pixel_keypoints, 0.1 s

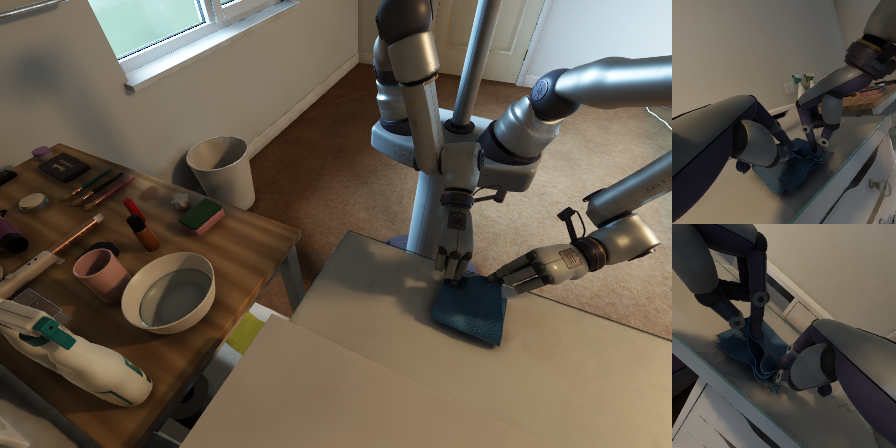R 244 115 699, -3 86 51, -26 48 -83, 0, tips 16 44 138, 23 56 138, 5 33 83, -11 28 71. L 317 112 654, -68 50 54, 66 7 75, 0, tips 13 -46 137, 23 -55 138, 5 -34 82, -11 -28 70. Camera 1358, -5 -69 -73

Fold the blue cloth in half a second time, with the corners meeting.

R626509503613576503613585503t505535484i497468482m500499496r500500500 L720541495659582495656583495t508469486i497530483m500501497r500499500
